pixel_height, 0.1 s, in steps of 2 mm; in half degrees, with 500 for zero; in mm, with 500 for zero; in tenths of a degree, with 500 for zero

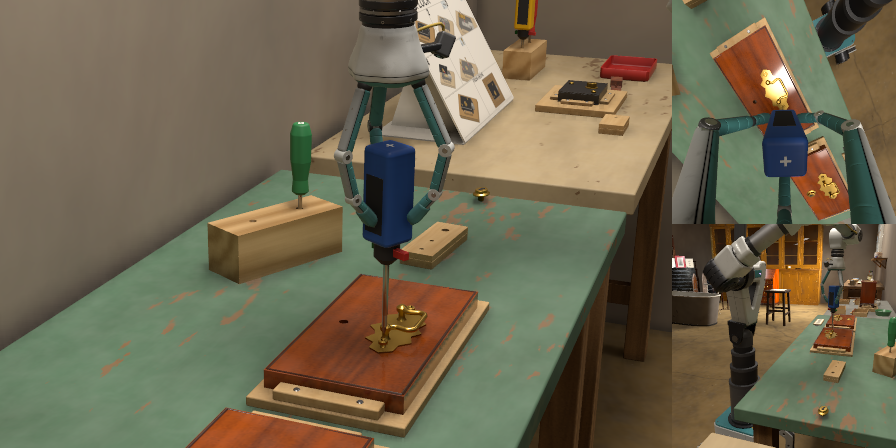R 59 390 1147, 2 100 1, 17 1 -98, 41, tips 0 -29 199, 23 14 199, -21 13 199. Base. Camera 1428, 0 33 94, 100 -1 0

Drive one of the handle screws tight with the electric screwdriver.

R387210519500500500485t500524493i469478486m529485489 B500500500
